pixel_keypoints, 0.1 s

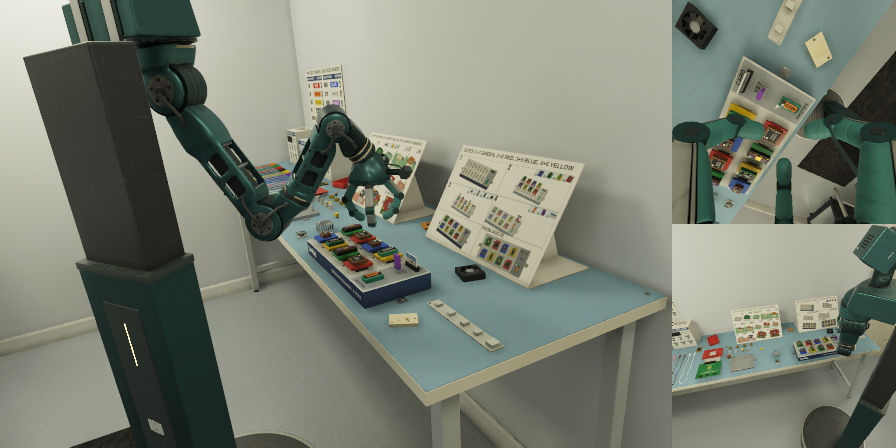R 86 -3 995, 11 94 32, -92 22 -33, 49, tips 0 -32 137, 29 17 136, -28 16 137. Base. Camera 509, -11 -94 -32

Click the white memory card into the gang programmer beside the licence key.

done
